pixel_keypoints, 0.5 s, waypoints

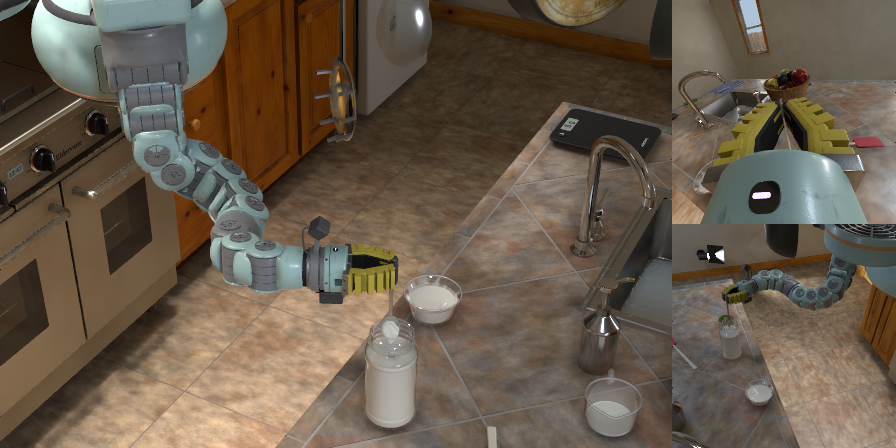R 80 69 1667, 100 2 -6, -6 57 -82, 0. Camera 1290, -1 -83 -56

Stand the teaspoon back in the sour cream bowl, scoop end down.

R469615479551610477550629482
